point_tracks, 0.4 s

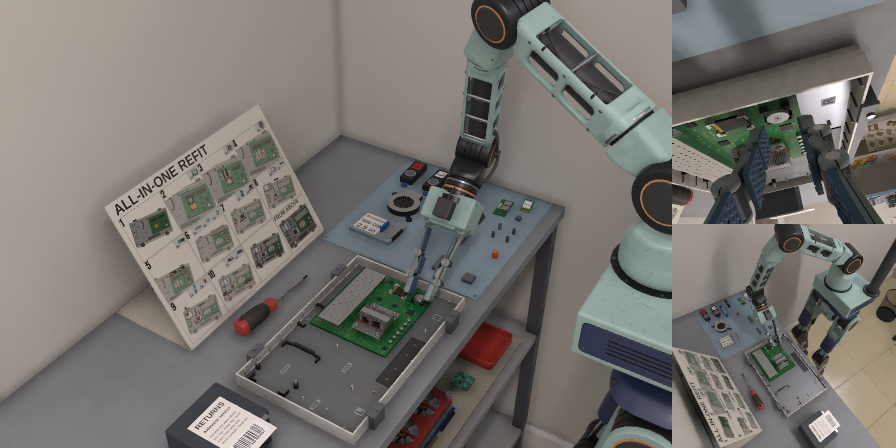R 160 116 1559, -37 93 -4, 83 31 -47, 29. Base. Camera 1077, -3 -80 -60
0: (444.8, 225.5, 1.564)
1: (409.5, 280.8, 1.571)
2: (432.5, 289.9, 1.548)
base: (0.000, 0.000, 0.000)

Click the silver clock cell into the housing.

0: (444.5, 225.2, 1.565)
1: (416.1, 283.1, 1.564)
2: (425.5, 286.8, 1.555)
